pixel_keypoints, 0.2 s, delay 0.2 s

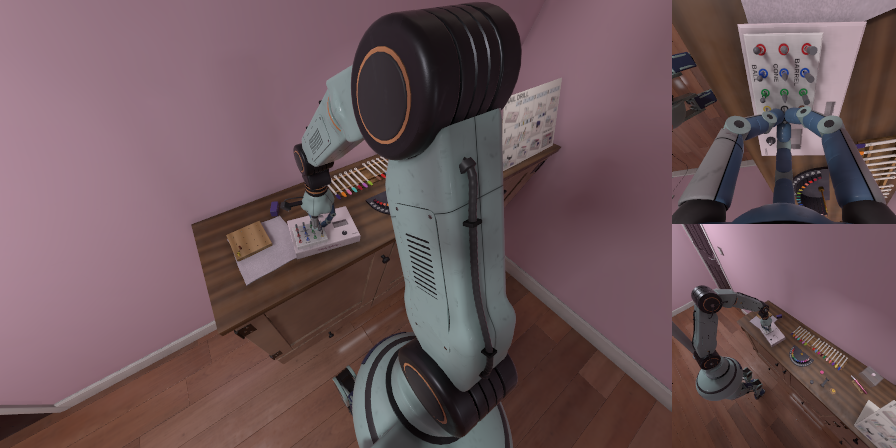R -51 1 712, 0 62 78, 21 -77 61, 4, tips 0 -9 147, 9 5 146, -9 5 146. Base. Head -31 52. Camera 645, 0 -62 -78

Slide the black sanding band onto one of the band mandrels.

R481459500482505496484493504t500495500i504502500m497502500 B500500500
